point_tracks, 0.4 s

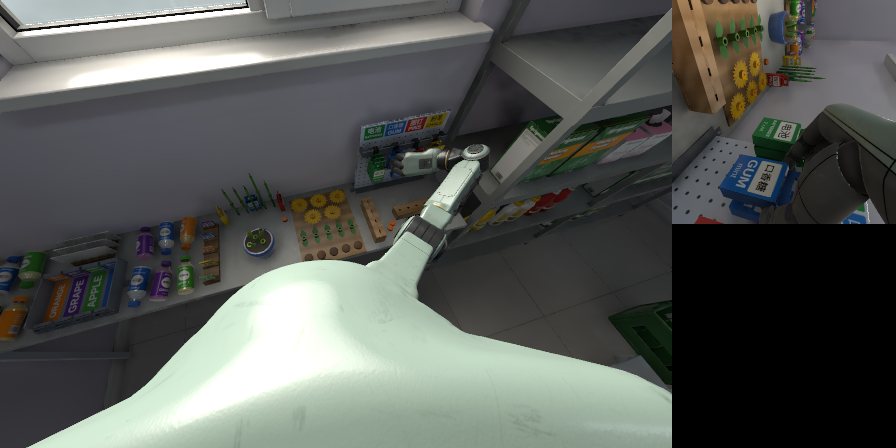R 251 -232 867, -22 -37 90, -96 23 -14, 29, tips 19 22 149, 19 89 150, 8 52 87, -14 49 78. Base. Camera 1679, 0 -50 -87
0: (416.9, 167.6, 0.759)
1: (405.6, 161.7, 0.870)
2: (393.9, 164.2, 0.863)
3: (0.019, 0.022, 0.149)
4: (0.019, 0.089, 0.150)
5: (0.008, 0.052, 0.087)
6: (-0.014, 0.049, 0.078)
base: (0.000, 0.000, 0.000)

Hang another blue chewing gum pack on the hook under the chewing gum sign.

0: (416.9, 167.7, 0.759)
1: (405.8, 161.6, 0.870)
2: (393.6, 164.2, 0.863)
3: (0.019, 0.021, 0.149)
4: (0.019, 0.090, 0.150)
5: (0.008, 0.052, 0.088)
6: (-0.014, 0.049, 0.077)
